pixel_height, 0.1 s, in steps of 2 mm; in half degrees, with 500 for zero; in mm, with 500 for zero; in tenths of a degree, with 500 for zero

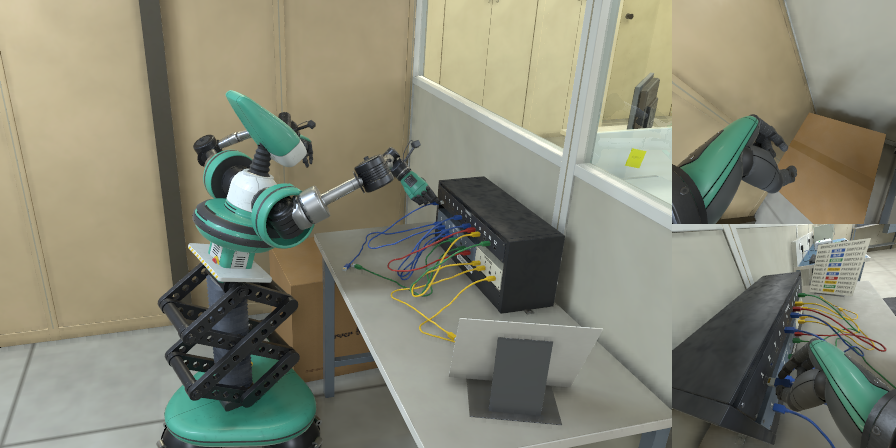R 351 822 2035, 68 71 18, 21 5 -98, 1, tips 11 36 124, 16 60 125, 7 45 63, -10 43 56, -22 42 51. L -109 814 2420, 21 98 -7, -31 0 -95, 14, tips 15 -27 124, 15 -68 126, 6 -43 74, -10 -40 66, -21 -39 59. Base. Camera 1776, 0 41 91, 100 0 0

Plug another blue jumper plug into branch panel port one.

R435199477500500500499t503511497i502488496m500500500r500500500l500500500 L308162481500500500501t500500500i500500500m500500500r500500500l500500500 B500500500
